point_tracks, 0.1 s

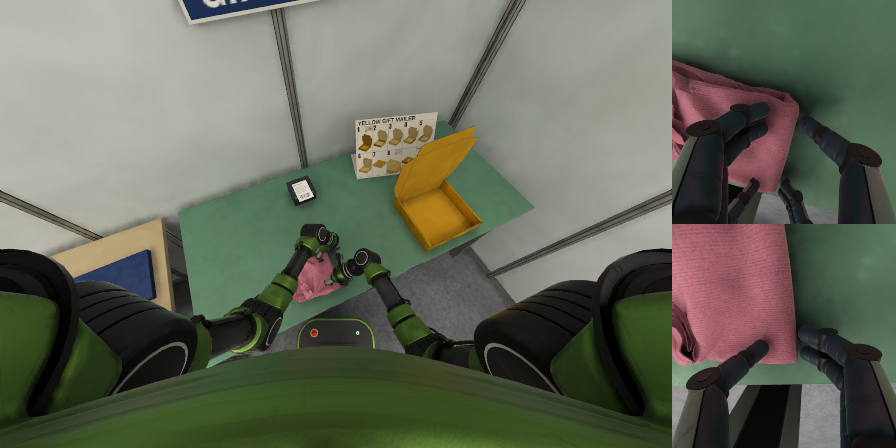R 3 246 955, -18 47 86, 93 -20 31, 30, tips 0 -24 146, 12 23 147, -12 24 147. L -45 142 1010, -12 58 80, 88 -32 36, 31, tips 0 24 146, 12 -23 146, -12 -24 147. Base. Head 0 62. Camera 993, 0 -47 -88
0: (341.6, 272.9, 0.852)
1: (330.2, 282.4, 0.948)
2: (341.2, 279.1, 0.963)
3: (0.000, -0.024, 0.146)
4: (0.012, 0.023, 0.147)
5: (-0.012, 0.024, 0.147)
10: (327.6, 240.7, 0.914)
11: (330.0, 252.5, 1.019)
12: (319.9, 256.6, 1.001)
13: (0.000, 0.024, 0.146)
14: (0.012, -0.023, 0.146)
15: (-0.012, -0.024, 0.147)
base: (0.000, 0.000, 0.000)
head: (-0.001, 1.081)

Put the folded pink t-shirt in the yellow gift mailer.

0: (341.5, 273.9, 0.863)
1: (330.3, 283.1, 0.959)
2: (341.1, 279.9, 0.974)
3: (0.000, -0.025, 0.146)
4: (0.012, 0.024, 0.147)
5: (-0.012, 0.023, 0.147)
10: (327.6, 242.2, 0.924)
11: (330.1, 253.6, 1.030)
12: (320.1, 257.8, 1.012)
13: (0.000, 0.025, 0.146)
14: (0.012, -0.023, 0.147)
